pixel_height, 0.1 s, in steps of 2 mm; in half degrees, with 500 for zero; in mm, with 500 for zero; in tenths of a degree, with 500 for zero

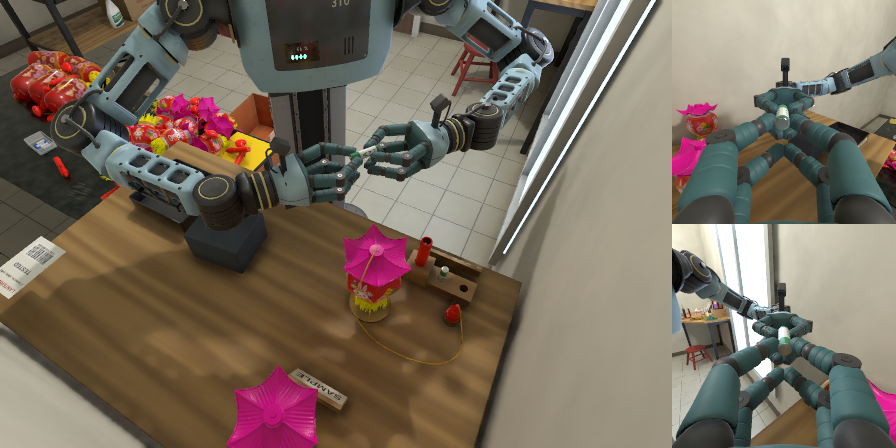R 21 435 474, 93 -1 36, 36 0 -93, 9, tips 19 -11 131, 19 14 131, -19 6 130, -19 -6 130. L 60 435 492, -92 0 -39, -39 0 92, 9, tips 19 11 130, 19 -14 131, -19 -6 130, -19 6 130. Base. Camera 1465, -1 78 63, 100 1 0

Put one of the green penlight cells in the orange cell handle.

R350165515500500500491t500510496i500484493m500486493r500514493 L373158515500500500491t500498499i500504499m500503499r500497499 B500500500
